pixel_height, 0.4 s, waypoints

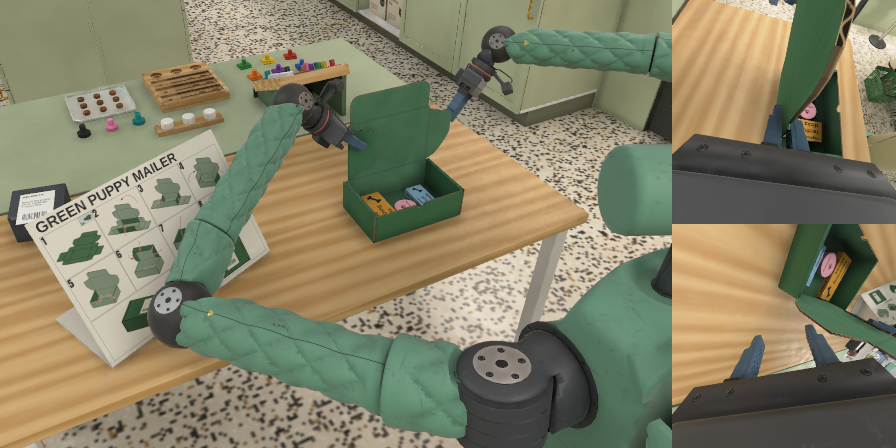R 293 749 1380, -53 81 -26, -35 -49 -80, 58. L 57 735 1220, 70 65 31, 42 -2 -91, 7. Base. Camera 910, 0 62 78, 100 0 0

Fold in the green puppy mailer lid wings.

R448115161500498500500 L357143175500501500493 B500500500
